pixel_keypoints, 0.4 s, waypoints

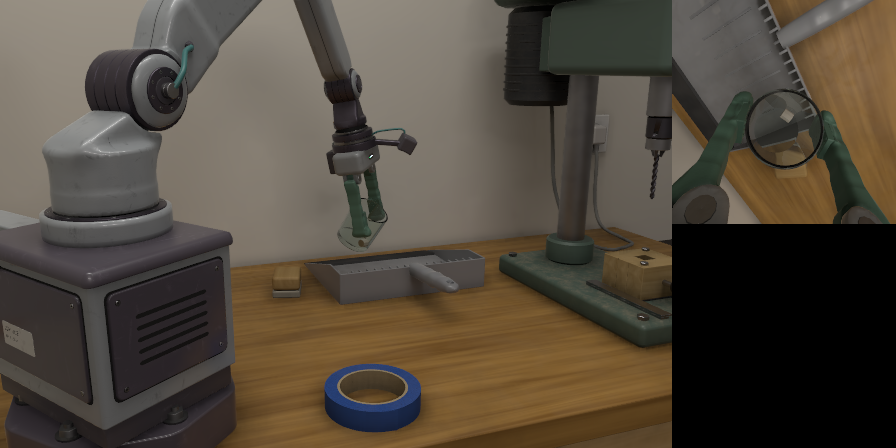R 54 -7 1019, 20 93 30, -39 35 -85, 60. Camera 1275, -1 -97 -25

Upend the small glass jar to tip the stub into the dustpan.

R520386557525470566508493581
